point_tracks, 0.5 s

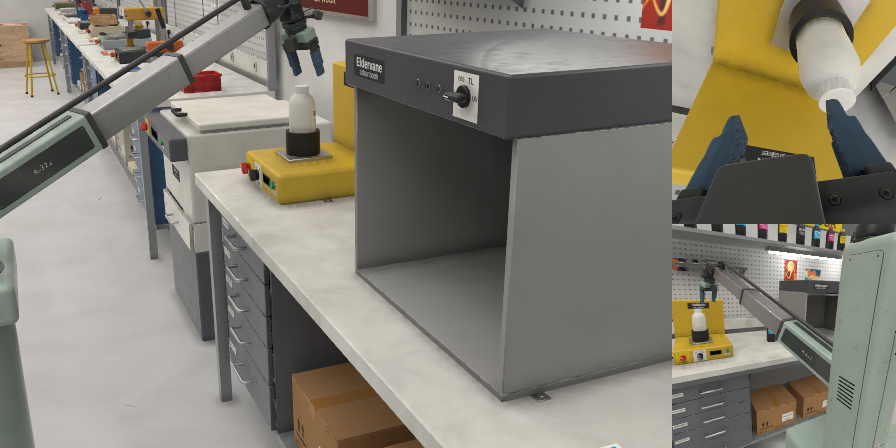R -79 -440 2246, 26 82 51, -79 -12 60, 74. Camera 662, -1 -95 -32
0: (295.6, 29.9, 2.185)
1: (320.2, 69.6, 2.218)
2: (295.0, 69.5, 2.274)

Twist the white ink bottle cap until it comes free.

0: (300.4, 31.4, 2.281)
1: (314.6, 73.7, 2.298)
2: (290.3, 71.8, 2.347)
